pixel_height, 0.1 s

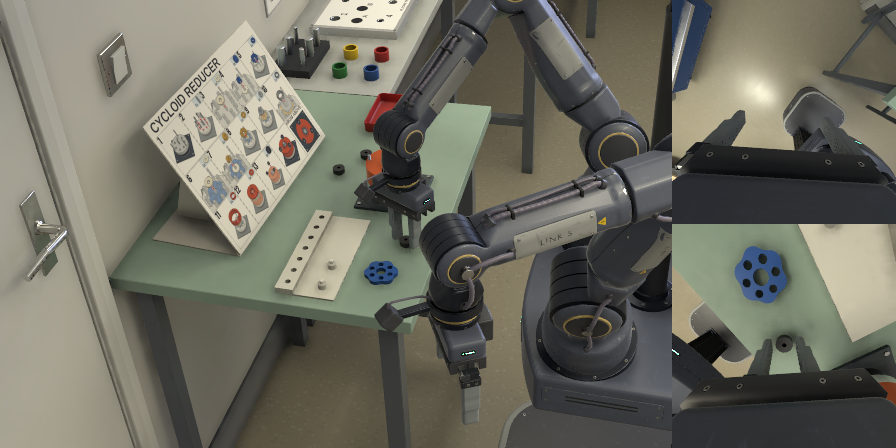R 22 1163 1462, 0 100 -1, -70 1 72, 33. L 69 986 928, 0 100 0, -19 0 98, 110. Base. Camera 1186, -6 61 79, 100 9 0

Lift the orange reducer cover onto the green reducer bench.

R405233029500500500505 L456380200500500500500 B500500500
